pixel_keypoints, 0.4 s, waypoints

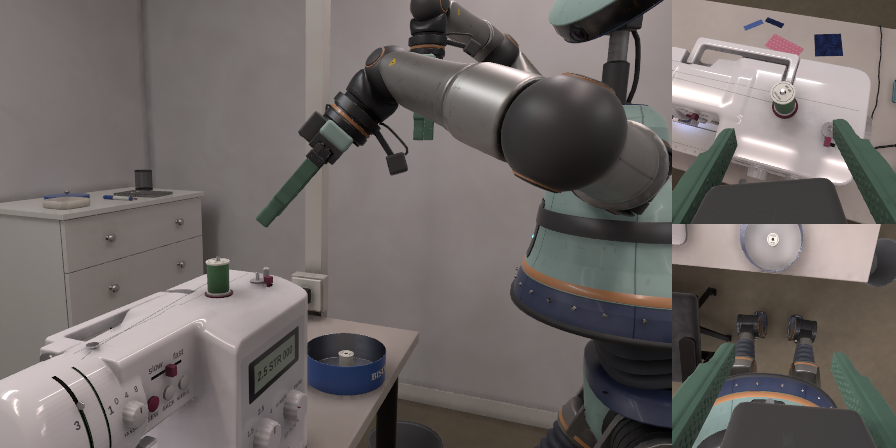R 165 -169 949, -1 98 17, 37 -16 92, 80. L -82 -17 662, -66 74 16, 4 -17 98, 80. Camera 488, 1 -98 -17

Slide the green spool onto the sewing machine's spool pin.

R589266500 L498373502444470501431484500
